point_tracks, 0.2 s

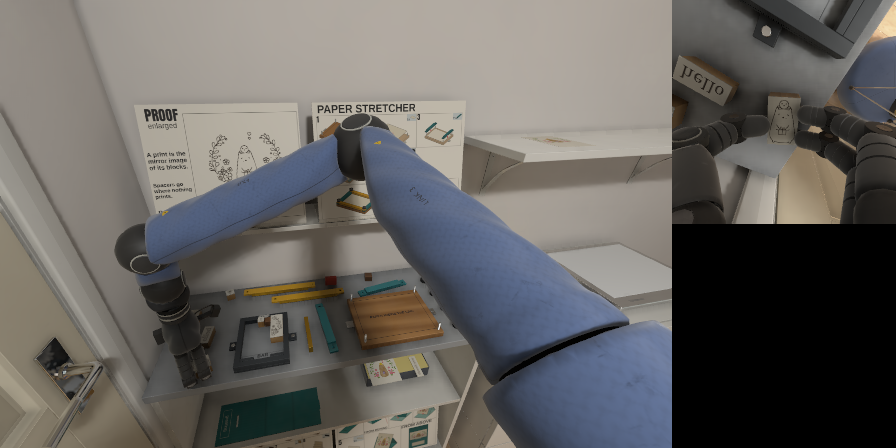R -342 349 658, 0 88 48, 57 40 -72, 28, tips 0 -27 159, 15 23 160, -15 23 160. Base. Head -16 28. Camera 641, 0 -88 -47
0: (182.3, 331.9, 0.600)
1: (193.7, 357.9, 0.675)
2: (197.4, 373.1, 0.641)
3: (0.000, -0.027, 0.159)
4: (0.015, 0.023, 0.160)
5: (-0.015, 0.023, 0.160)
base: (0.000, 0.000, 0.000)
head: (-0.271, 0.485)

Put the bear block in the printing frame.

0: (182.1, 331.4, 0.600)
1: (194.0, 359.8, 0.669)
2: (196.6, 370.2, 0.645)
3: (0.000, -0.021, 0.156)
4: (0.015, 0.018, 0.159)
5: (-0.015, 0.019, 0.158)
